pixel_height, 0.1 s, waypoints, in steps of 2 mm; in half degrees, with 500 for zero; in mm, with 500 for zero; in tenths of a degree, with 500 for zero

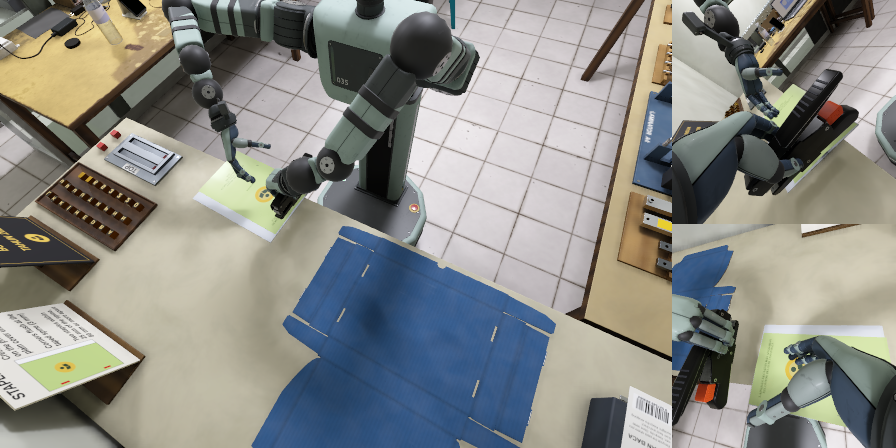R -245 678 561, 84 51 -20, -52 60 -61, 81, tips 13 -11 103, 18 89 104, 3 89 105, -10 90 102. L -159 683 469, 4 99 9, 83 2 -56, 19, tips 12 -23 104, 17 -55 105, 3 -54 105, -11 -53 102. Base. Camera 1606, -6 87 48, 100 6 0

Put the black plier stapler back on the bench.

R262164464518516475500t501499500i500499500m500501500r500500500 L289191463500500500486t501471488i500517494m501508497r501504499 B500500500
